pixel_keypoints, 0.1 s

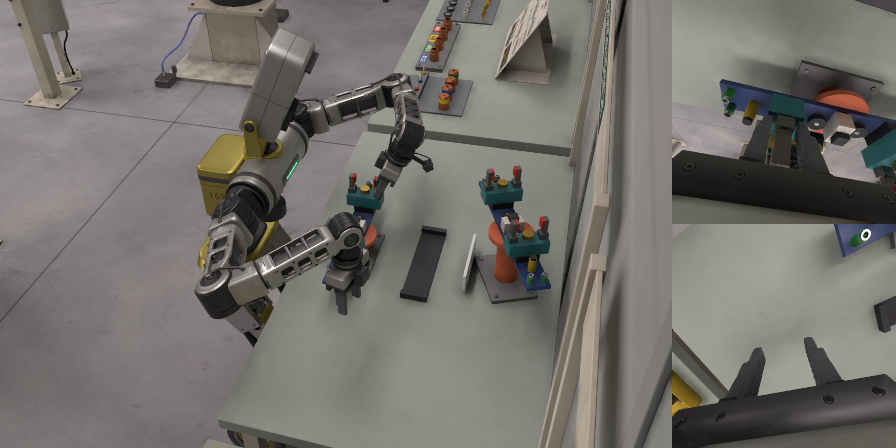R 30 173 1632, 5 76 64, 51 -57 64, 50. L 117 -92 1969, -34 64 69, -29 63 -72, 30. Base. Camera 2206, -5 -76 -64

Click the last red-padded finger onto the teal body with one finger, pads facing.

R510555500 L559401499540457498544438501 B500500500
